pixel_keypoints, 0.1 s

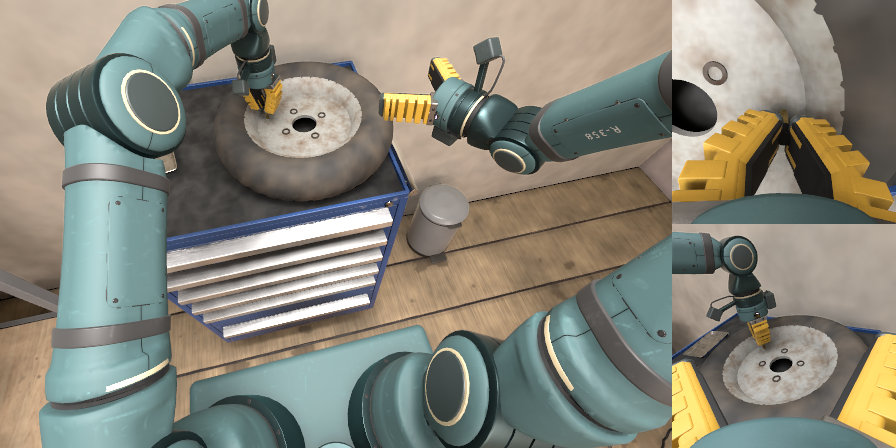R 111 -219 519, -71 -57 42, 70 -60 38, 87. L -156 -262 725, 0 51 86, -94 -29 17, 3. Camera 574, 0 -51 -86

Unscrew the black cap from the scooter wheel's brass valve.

R636339499 L416244502425323498432321505
